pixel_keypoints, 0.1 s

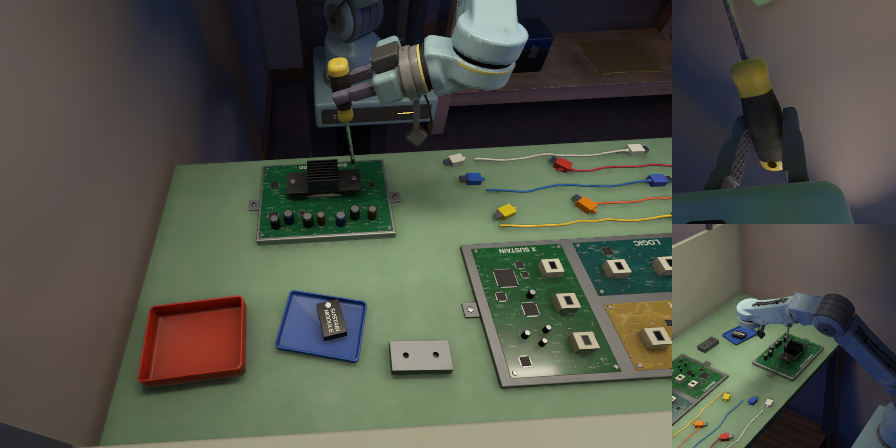R 9 -185 572, -91 16 39, -12 79 -60, 31. Camera 570, -3 -61 -79

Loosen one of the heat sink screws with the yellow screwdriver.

R597295540515314510513326543
